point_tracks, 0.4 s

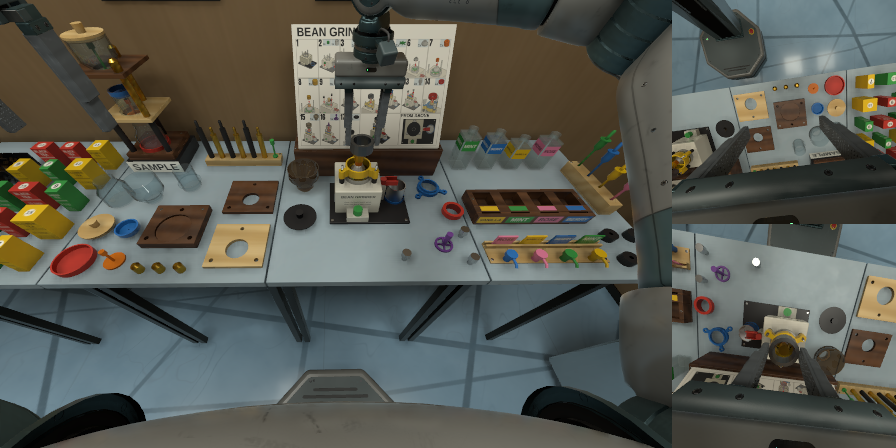R 62 -198 567, -1 62 78, -100 0 -1, 55. L -412 -152 362, 0 61 79, -100 1 -1, 128. Base. Camera 544, 0 -61 -79
0: (367.2, 82.1, 0.473)
1: (377.7, 137.6, 0.568)
2: (345.3, 137.6, 0.567)
10: (-42.0, 16.1, 0.267)
11: (5.8, 120.4, 0.361)
12: (107.0, 119.8, 0.362)
base: (0.000, 0.000, 0.000)

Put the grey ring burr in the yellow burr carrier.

0: (365.2, 85.0, 0.490)
1: (374.9, 138.1, 0.585)
2: (345.0, 138.1, 0.584)
10: (-42.6, 15.6, 0.266)
11: (5.6, 120.3, 0.360)
12: (106.9, 119.6, 0.362)
